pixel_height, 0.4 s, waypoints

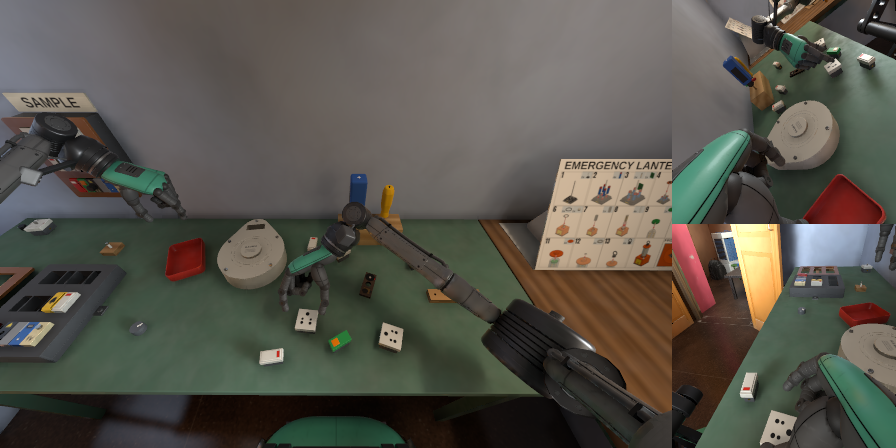R -69 453 217, -4 78 -62, -99 3 10, 42, tips 15 8 124, 15 85 126, 6 44 74, -10 40 66, -22 39 60. L -411 362 401, 1 100 -1, -100 1 -9, 43, tips 15 -7 125, 15 -87 126, 6 -44 74, -10 -40 66, -22 -39 59. Base. Head 0 38. Camera 537, 0 70 72, 100 0 0

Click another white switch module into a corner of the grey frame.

R364271095535473501501t500500500i500501500m500500500r500500499l500500500 L164215175500500500499t500500500i500500500m500500500r500500500l500500500 B500500500
